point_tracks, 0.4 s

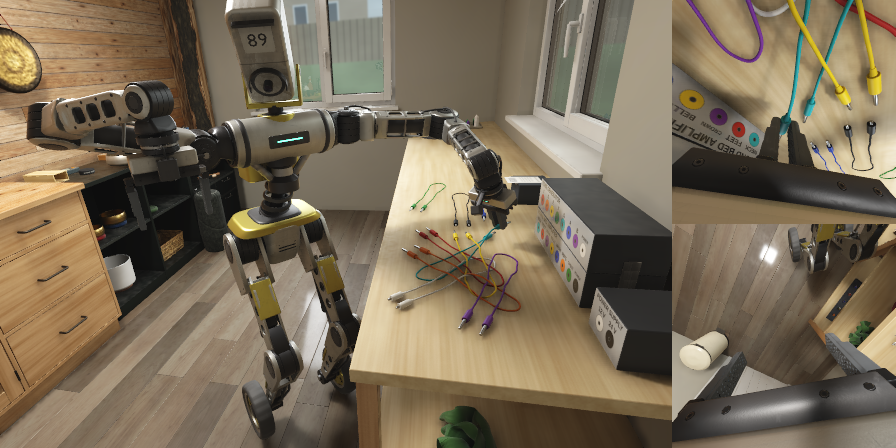R -303 -17 733, 6 92 38, 85 -25 47, 110. L 456 -2 1075, 44 69 57, -56 -29 78, 13. Base. Camera 507, -6 -92 -38
0: (160.4, 151.2, 0.687)
1: (138.3, 222.5, 0.703)
2: (209.6, 205.9, 0.764)
10: (489.5, 190.4, 1.006)
11: (493.4, 220.6, 1.088)
12: (503.8, 223.9, 1.062)
base: (0.000, 0.000, 0.000)

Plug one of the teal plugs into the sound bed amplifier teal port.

0: (160.5, 151.1, 0.687)
1: (138.4, 222.3, 0.703)
2: (209.6, 205.7, 0.764)
10: (488.6, 173.9, 1.043)
11: (501.9, 207.6, 1.098)
12: (505.6, 210.0, 1.080)
